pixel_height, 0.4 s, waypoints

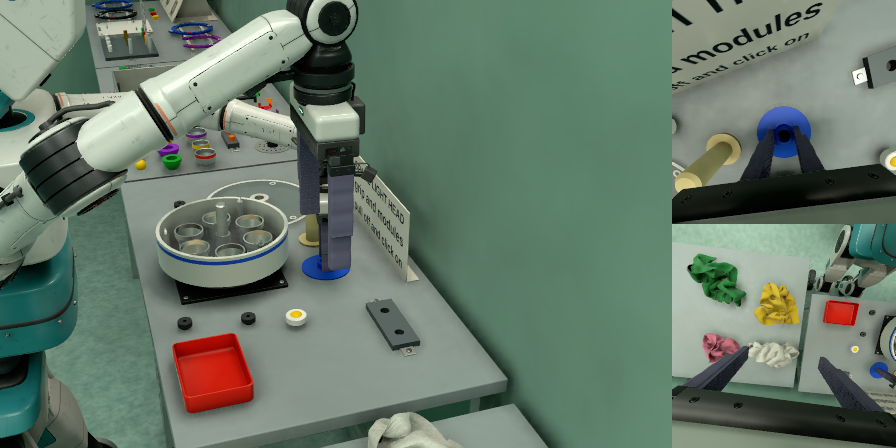R -14 463 855, 0 100 0, -27 0 96, 128. L -19 849 1438, 0 100 0, 12 0 -99, 34. Camera 866, 0 47 88, 100 0 0

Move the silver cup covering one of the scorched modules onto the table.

R323229404 L325259018500500500520
